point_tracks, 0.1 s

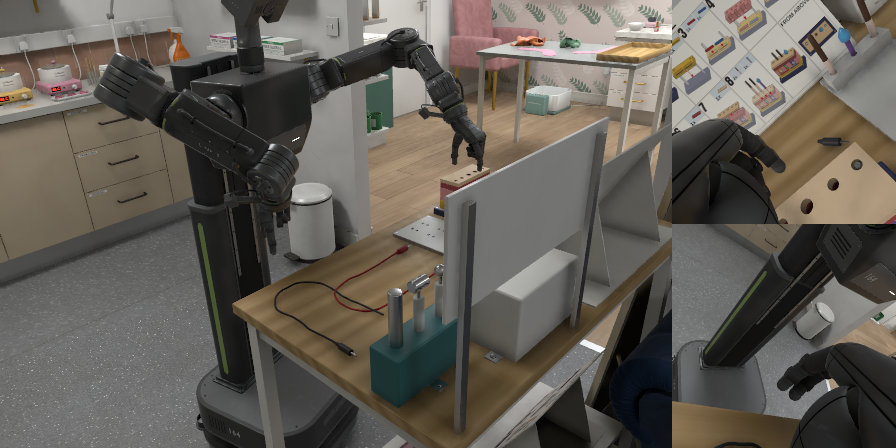R -128 31 1115, 6 90 43, -22 -41 89, 64, tips 13 1 104, 20 77 105, 6 78 105, -8 34 55, -18 33 50. L 333 -152 1448, 5 90 43, -67 -29 68, 43, tips 13 -1 105, 13 -76 106, 5 -36 62, -8 -34 56, -18 -33 50. Base. Camera 1495, -6 -90 -43
0: (262.5, 181.7, 1.064)
1: (272.1, 248.6, 1.078)
2: (267.0, 230.1, 1.152)
3: (0.013, 0.001, 0.104)
4: (0.020, 0.077, 0.105)
5: (0.006, 0.078, 0.105)
6: (-0.008, 0.034, 0.055)
7: (-0.018, 0.033, 0.050)
10: (468.9, 116.4, 1.396)
11: (456.4, 160.2, 1.469)
12: (476.9, 165.6, 1.426)
13: (0.013, -0.001, 0.105)
14: (0.013, -0.076, 0.106)
15: (0.005, -0.036, 0.062)
16: (-0.008, -0.034, 0.056)
17: (-0.018, -0.033, 0.050)
base: (0.000, 0.000, 0.000)

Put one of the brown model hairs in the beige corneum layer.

0: (262.4, 181.8, 1.063)
1: (272.0, 248.7, 1.077)
2: (267.0, 230.2, 1.152)
7: (-0.017, 0.033, 0.049)
10: (476.8, 110.1, 1.341)
11: (465.8, 156.5, 1.410)
12: (483.1, 160.8, 1.376)
13: (0.013, -0.011, 0.105)
14: (0.013, -0.065, 0.106)
15: (0.005, -0.037, 0.063)
16: (-0.008, -0.034, 0.055)
17: (-0.017, -0.033, 0.050)
